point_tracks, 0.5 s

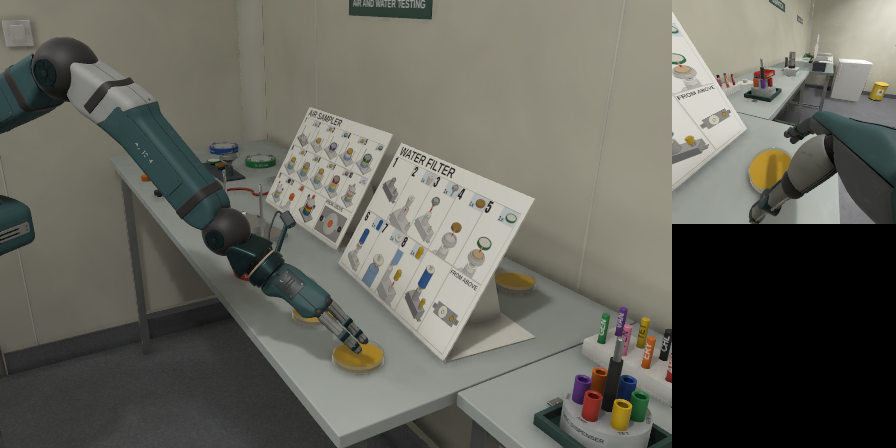R 6 163 971, 54 61 58, 51 31 -80, 96, tips 15 -12 123, 21 106 124, 4 106 125. Base. Camera 1412, 0 -93 -36
0: (296.4, 282.4, 0.901)
1: (321.3, 308.0, 1.018)
2: (358.1, 339.9, 0.925)
3: (0.015, -0.012, 0.123)
4: (0.021, 0.106, 0.124)
5: (0.004, 0.106, 0.125)
base: (0.000, 0.000, 0.000)

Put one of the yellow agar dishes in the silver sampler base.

0: (297.2, 302.4, 0.894)
1: (324.4, 325.7, 1.009)
2: (360.1, 359.9, 0.914)
